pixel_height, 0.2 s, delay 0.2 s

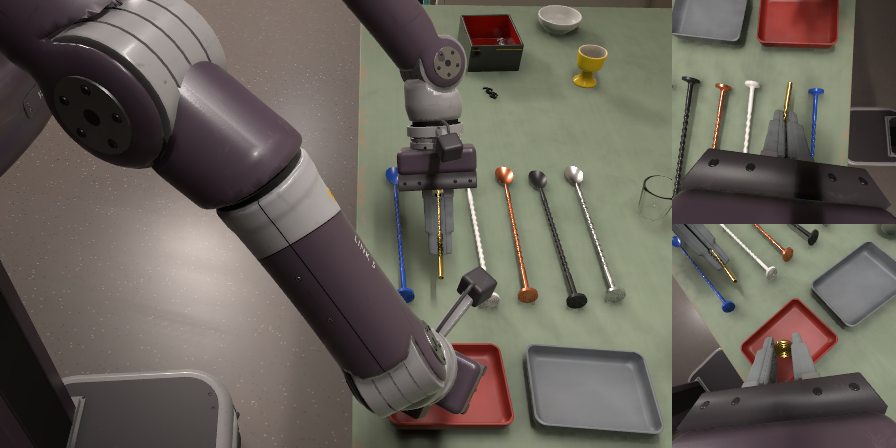R 114 606 405, 32 80 51, 84 1 -55, 24. L 132 615 600, 7 85 -52, -99 14 9, 6. Camera 665, 0 70 72, 100 0 0

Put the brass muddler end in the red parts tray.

R443372052497503502476 L439243048500500500494
